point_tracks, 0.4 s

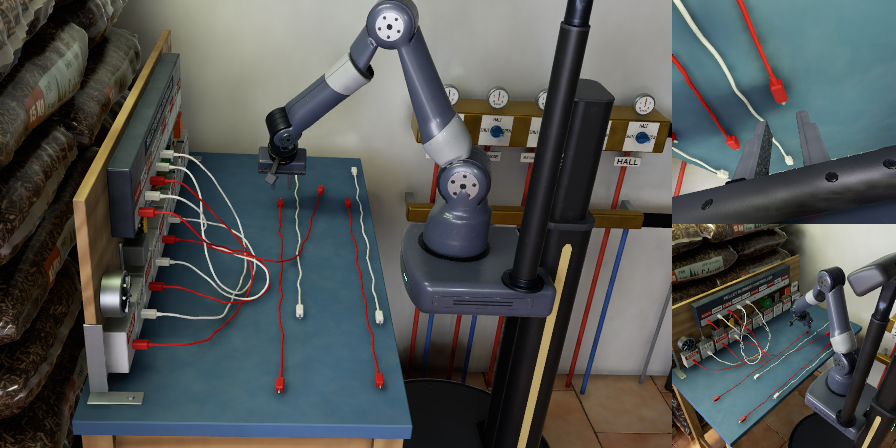R -134 -97 1948, -8 52 85, -100 -3 -7, 28. Base. Camera 900, 6 -88 -47
0: (281.6, 153.8, 1.846)
1: (290.2, 183.5, 1.949)
2: (270.6, 182.8, 1.946)
base: (0.000, 0.000, 0.000)

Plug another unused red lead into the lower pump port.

0: (281.2, 160.6, 1.854)
1: (288.3, 189.7, 1.957)
2: (271.2, 189.2, 1.954)
